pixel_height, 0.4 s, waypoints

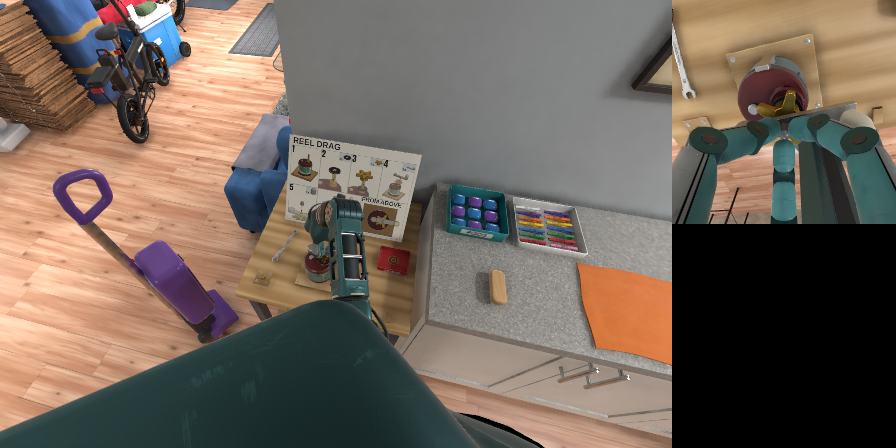R -35 738 454, -5 100 0, 55 3 -84, 9, tips 0 -12 152, 12 7 152, -11 6 152. Base. Head 66 54. Camera 898, 0 81 59, 100 0 0

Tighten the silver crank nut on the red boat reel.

R323247160504412499508t500496500i502502500m496502500 B500500500
